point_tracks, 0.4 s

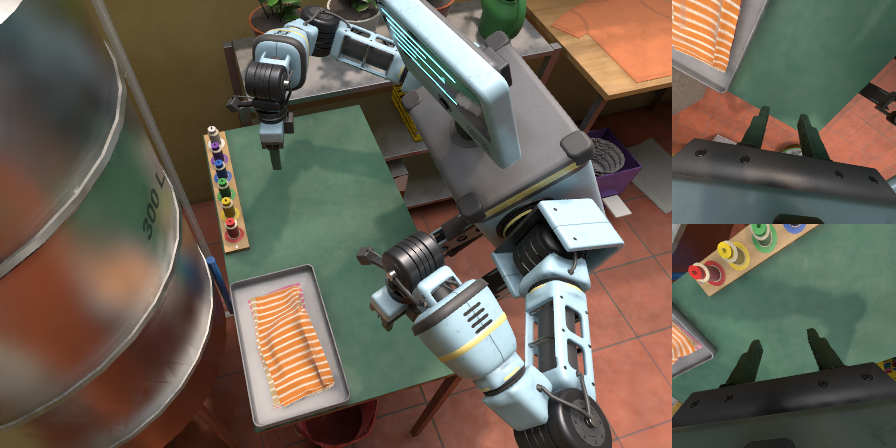R -137 -166 1101, 0 56 83, -2 -83 56, 63. L 115 173 874, 0 57 82, 80 -49 34, 40. Base. Camera 983, 0 -57 -82
0: (270.8, 113.7, 1.001)
1: (275.8, 165.7, 1.077)
2: (277.5, 139.3, 1.124)
10: (404.5, 286.4, 0.776)
11: (408.7, 306.7, 0.885)
12: (384.3, 324.8, 0.864)
base: (0.000, 0.000, 0.000)

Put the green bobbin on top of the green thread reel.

0: (302.5, 107.7, 0.985)
1: (305.4, 162.2, 1.059)
2: (305.9, 133.6, 1.110)
10: (404.6, 286.4, 0.775)
11: (408.8, 306.7, 0.885)
12: (384.4, 324.8, 0.864)
